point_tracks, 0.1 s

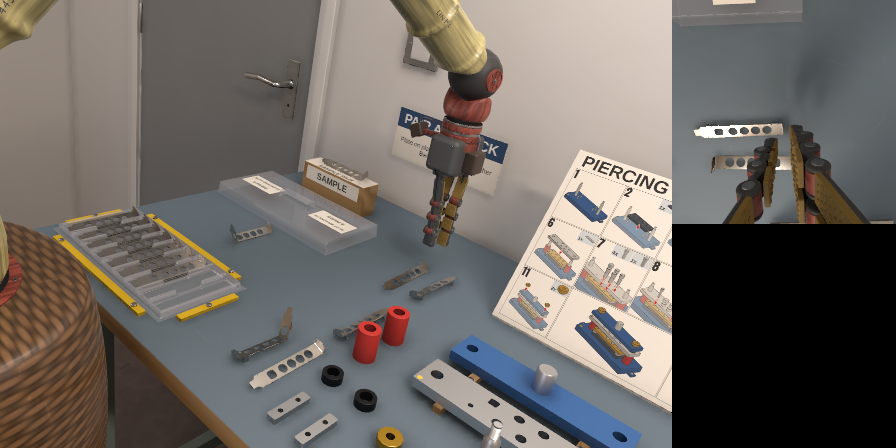R 172 17 1003, -16 90 42, 66 -22 72, 13. Base. Camera 485, 16 -89 -42
0: (449.9, 168.5, 0.953)
1: (428.4, 234.9, 0.991)
2: (438.6, 230.6, 1.015)
base: (0.000, 0.000, 0.000)

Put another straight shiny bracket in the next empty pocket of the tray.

0: (446.7, 178.1, 0.961)
1: (425.4, 243.6, 0.999)
2: (435.6, 239.1, 1.023)
